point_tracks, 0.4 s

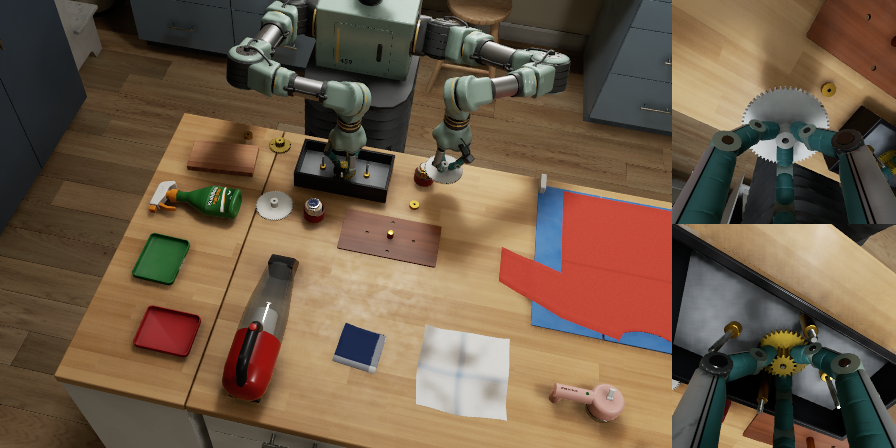R 25 -155 1845, -5 61 79, 97 21 -10, 16, tips 0 -17 145, 13 7 145, -14 8 145. L 278 -152 1759, -4 60 80, -67 58 -46, 13, tips 0 15 147, 12 -7 147, -13 -6 146. Base. Camera 1439, 3 -59 -80
0: (347.1, 132.6, 1.750)
1: (337.6, 163.4, 1.847)
2: (350.9, 166.2, 1.843)
3: (0.000, -0.017, 0.145)
4: (0.013, 0.007, 0.145)
5: (-0.014, 0.008, 0.145)
10: (452.6, 129.8, 1.662)
11: (440.5, 166.7, 1.751)
12: (448.3, 159.6, 1.766)
13: (0.000, 0.015, 0.147)
14: (0.012, -0.007, 0.147)
15: (-0.013, -0.006, 0.146)
base: (0.000, 0.000, 0.000)

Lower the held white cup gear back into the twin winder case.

0: (347.1, 133.0, 1.752)
1: (339.9, 164.2, 1.848)
2: (348.6, 166.0, 1.846)
3: (0.000, -0.018, 0.145)
4: (0.014, 0.008, 0.145)
5: (-0.015, 0.008, 0.145)
10: (452.7, 129.8, 1.662)
11: (442.1, 165.2, 1.753)
12: (446.8, 160.9, 1.763)
13: (0.001, -0.002, 0.137)
14: (-0.005, 0.007, 0.135)
15: (-0.001, 0.006, 0.138)
